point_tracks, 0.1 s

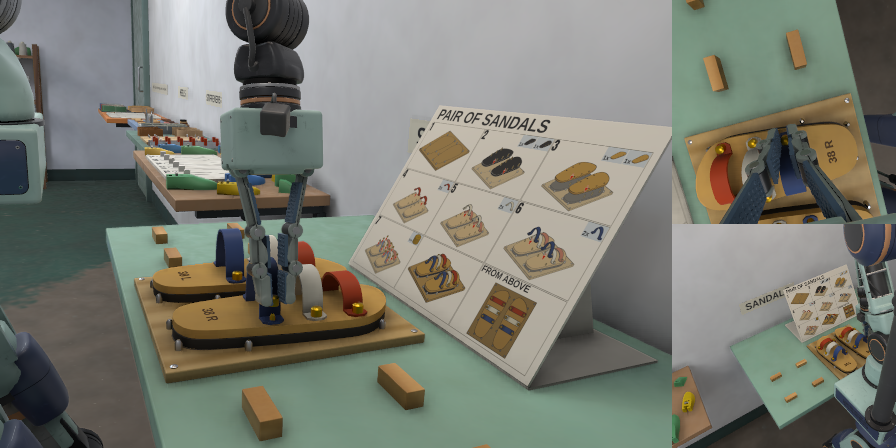R -65 65 616, 2 100 7, -91 4 -41, 12. Base. Camera 283, 5 -97 -23
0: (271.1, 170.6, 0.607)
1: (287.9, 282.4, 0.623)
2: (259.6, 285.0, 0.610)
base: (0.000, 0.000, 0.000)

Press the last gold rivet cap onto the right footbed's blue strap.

0: (271.1, 171.4, 0.608)
1: (282.7, 283.4, 0.621)
2: (264.8, 285.0, 0.613)
